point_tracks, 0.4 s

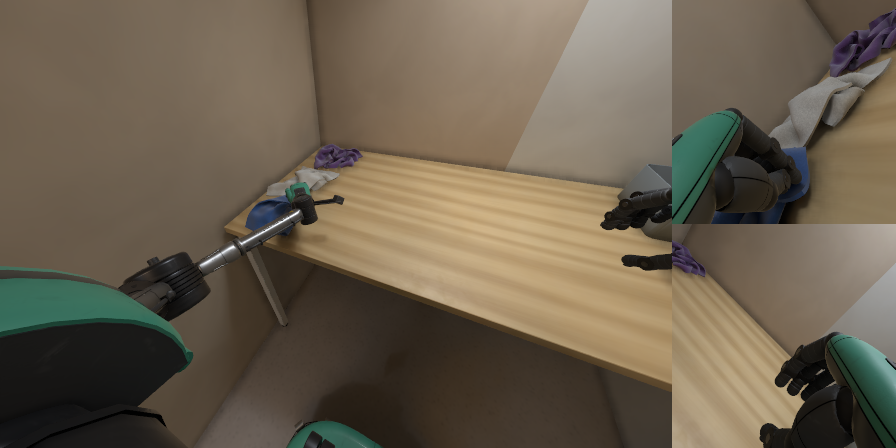R 399 23 308, 8 39 92, 3 -92 39, 36, tips 15 21 124, 21 72 125, 4 72 125, -13 73 121, -27 75 109. L -116 -80 813, -11 29 95, 27 93 -26, 0, tips 14 -52 121, 22 -48 125, 3 -48 126, -12 -47 122, -28 -49 109. Base. Head 26 35. Camera 507, -5 -75 -66
0: (776.2, 195.9, 0.198)
1: (635.2, 259.7, 0.297)
2: (615.6, 220.7, 0.319)
3: (0.015, 0.021, 0.124)
4: (0.021, 0.072, 0.125)
5: (0.004, 0.072, 0.125)
6: (-0.013, 0.073, 0.121)
7: (-0.027, 0.075, 0.109)
10: (302.1, 186.0, 0.699)
11: (303.7, 203.4, 0.811)
12: (302.4, 198.4, 0.816)
13: (0.014, -0.052, 0.121)
14: (0.022, -0.048, 0.125)
15: (0.003, -0.048, 0.126)
16: (-0.012, -0.047, 0.122)
17: (-0.028, -0.049, 0.109)
base: (0.000, 0.000, 0.000)
head: (0.450, 0.619)

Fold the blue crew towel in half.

0: (776.1, 195.9, 0.198)
1: (635.1, 259.6, 0.297)
2: (615.7, 220.8, 0.319)
4: (0.021, 0.073, 0.125)
10: (302.0, 185.5, 0.693)
11: (303.3, 202.5, 0.805)
12: (302.0, 197.5, 0.810)
13: (0.018, -0.072, 0.109)
14: (0.019, -0.037, 0.118)
15: (0.004, -0.043, 0.122)
16: (-0.013, -0.053, 0.123)
17: (-0.029, -0.054, 0.110)
